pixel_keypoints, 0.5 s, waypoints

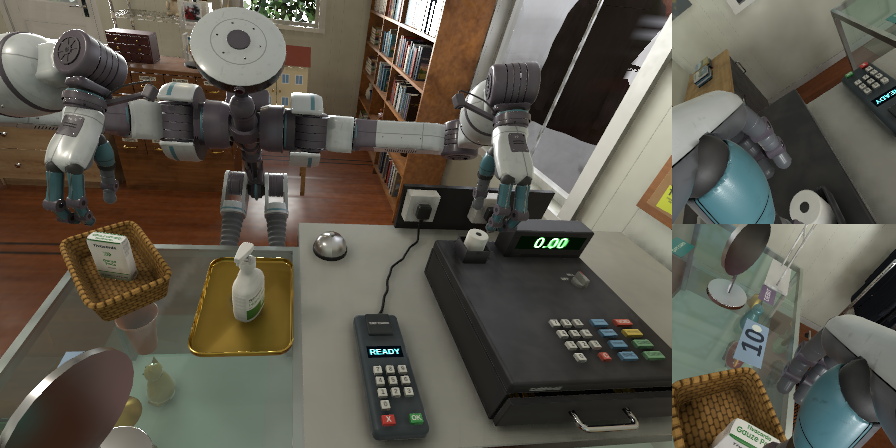R -444 -35 646, -11 82 57, -9 56 -82, 53, tips 21 21 153, 30 95 154, 6 95 154. L 308 -23 709, -11 82 57, -10 -58 81, 58, tips 22 -19 153, 30 -97 155, 6 -97 154. Camera 573, 11 -82 -57

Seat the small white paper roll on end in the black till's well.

R241379500273457497249485504t500499500i500500500m500500500 L685355448651431452669459455t500499500i500500500m500500500
